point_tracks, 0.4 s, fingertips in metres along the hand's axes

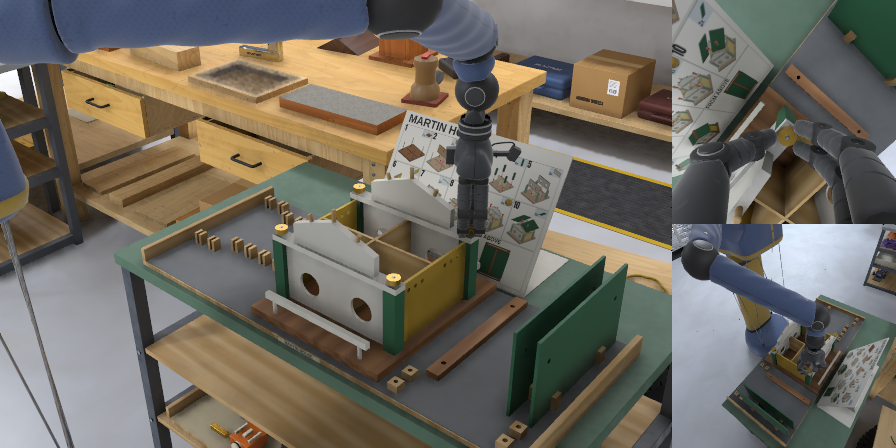R 256 -5 1581, 3 88 48, -10 48 -87, 21, tips 0 -21 175, 15 22 177, -15 23 179. Base. Camera 968, -3 -87 -49
0: (472.0, 163.2, 1.524)
1: (468.6, 215.4, 1.599)
2: (469.4, 225.5, 1.563)
3 thumb: (0.000, -0.021, 0.175)
4 index: (0.015, 0.022, 0.177)
5 middle: (-0.015, 0.023, 0.179)
base: (0.000, 0.000, 0.000)

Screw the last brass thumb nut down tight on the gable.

0: (470.6, 163.3, 1.524)
1: (465.4, 216.2, 1.597)
2: (470.4, 224.8, 1.567)
3 thumb: (0.000, -0.020, 0.176)
4 index: (0.015, 0.019, 0.178)
5 middle: (-0.015, 0.018, 0.178)
